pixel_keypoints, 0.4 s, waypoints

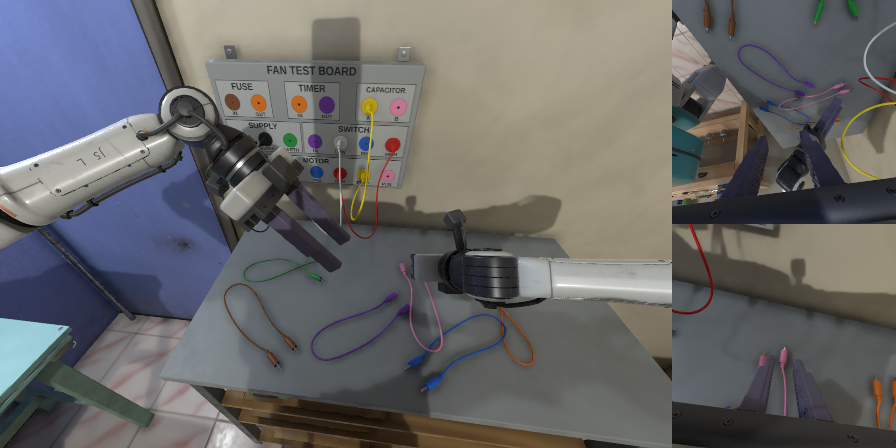R 209 92 586, 2 9 100, 100 1 -2, 29. L 0 40 386, 69 66 31, 26 -62 74, 49. Base. Head 0 40. Camera 501, 0 -77 -64

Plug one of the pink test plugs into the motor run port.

R598563596571557577590557577 L442457499504515498493560498 B500500500
